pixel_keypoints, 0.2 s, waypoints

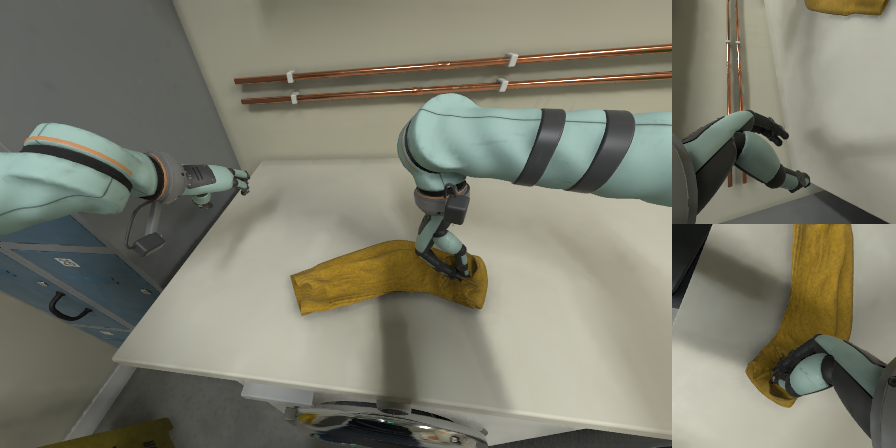R 192 71 337, 73 68 8, -46 40 79, 0, tips 15 39 102, 18 47 106, 7 45 105. L -205 -51 417, -24 19 95, -83 47 -30, 52, tips 13 -7 105, 18 -72 106, 3 -71 105. Base. Head 15 24. Camera 330, -8 -74 -67

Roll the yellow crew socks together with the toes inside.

R567487509t503527482i498474485m497488493 L369417500368472498409444502t500500500i500500500m500500500 B500500500 E500500
